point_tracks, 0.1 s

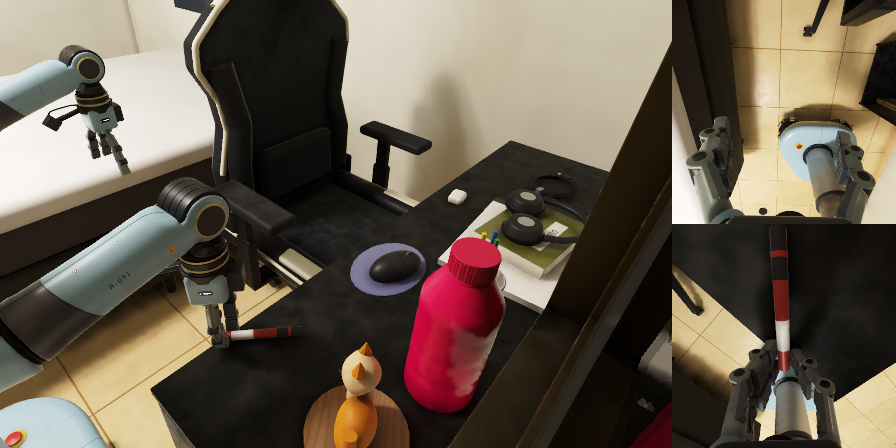R -175 172 641, 0 82 57, 10 56 -82, 14. L -526 -139 981, -3 81 59, 73 42 -54, 104. Camera 536, 3 -81 -59
0: (208.6, 275.8, 0.573)
1: (223.5, 325.8, 0.654)
2: (220.7, 343.0, 0.627)
10: (97.4, 115.4, 0.911)
11: (125.0, 173.4, 0.948)
12: (101.6, 155.5, 1.014)

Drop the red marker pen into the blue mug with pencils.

0: (206.9, 259.1, 0.571)
1: (226.9, 320.7, 0.637)
2: (227.7, 329.2, 0.620)
10: (97.4, 115.5, 0.911)
11: (125.0, 173.4, 0.948)
12: (101.6, 155.6, 1.015)
